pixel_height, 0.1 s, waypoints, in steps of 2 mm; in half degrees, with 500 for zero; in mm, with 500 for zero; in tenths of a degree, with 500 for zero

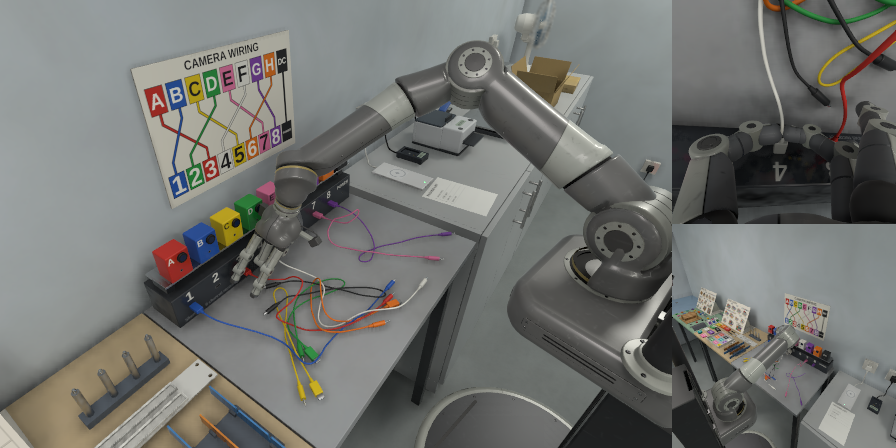R -157 678 742, -28 96 6, -49 -9 -87, 0, tips 0 -14 156, 30 101 174, 0 7 158, -30 102 174. Base. Camera 1558, 0 60 80, 100 -1 0

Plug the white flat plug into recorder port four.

R270260441500499501500t500500499i500515490m500501497r500512492 B500500501
